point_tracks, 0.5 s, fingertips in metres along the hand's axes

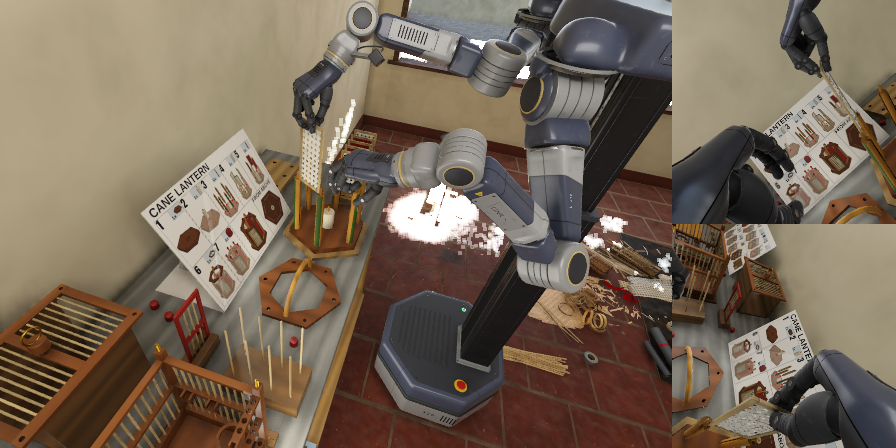R -55 -228 810, -11 75 66, -83 29 -47, 0, tips 15 38 125, 24 51 126, 7 54 125, -10 43 56, -22 42 51. L 24 -60 686, -39 56 73, 78 63 -6, 31, tips 15 -24 124, 24 -70 126, 6 -70 125, -10 -40 66, -21 -39 59. Base. Camera 735, 9 -75 -65
0: (314.9, 71.2, 0.731)
1: (314.9, 124.0, 0.814)
2: (307.4, 125.3, 0.805)
3 thumb: (0.015, 0.038, 0.125)
4 index: (0.024, 0.051, 0.126)
5 middle: (0.007, 0.054, 0.125)
6 ring: (-0.010, 0.043, 0.056)
7 little: (-0.022, 0.042, 0.051)
10: (376.6, 148.9, 0.598)
11: (357.6, 200.5, 0.685)
12: (337.3, 184.3, 0.688)
13 thumb: (0.015, -0.024, 0.124)
14 index: (0.024, -0.070, 0.126)
15 middle: (0.006, -0.070, 0.125)
16 ring: (-0.010, -0.040, 0.066)
17 little: (-0.021, -0.039, 0.059)
base: (0.000, 0.000, 0.000)

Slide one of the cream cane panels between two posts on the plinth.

0: (313.3, 104.3, 0.778)
1: (313.5, 151.0, 0.861)
2: (306.4, 152.6, 0.852)
3 thumb: (0.018, 0.049, 0.122)
4 index: (0.024, 0.049, 0.125)
5 middle: (0.006, 0.050, 0.123)
7 little: (-0.021, 0.041, 0.051)
10: (376.7, 149.0, 0.598)
11: (357.6, 200.5, 0.685)
12: (337.3, 184.3, 0.688)
14 index: (0.024, -0.069, 0.126)
16 ring: (-0.010, -0.041, 0.066)
